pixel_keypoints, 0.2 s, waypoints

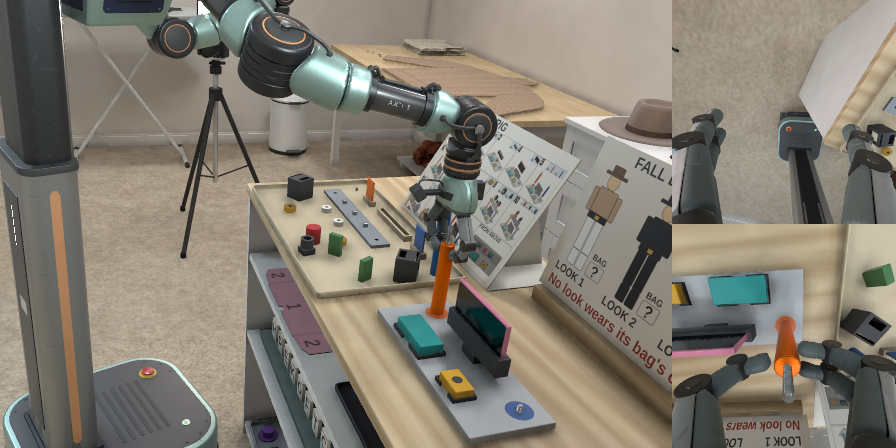R 189 53 1170, -8 91 41, -31 -41 86, 26, tips 0 -22 129, 12 21 131, -12 21 131. L -164 -390 1871, -7 91 41, 60 37 -71, 126, tips 0 75 145, 12 -74 147, -12 -74 147. Base. Camera 643, 8 -91 -41

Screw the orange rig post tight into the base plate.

R620447500622553504597536497t500500500i500500500m500500500 B500500500
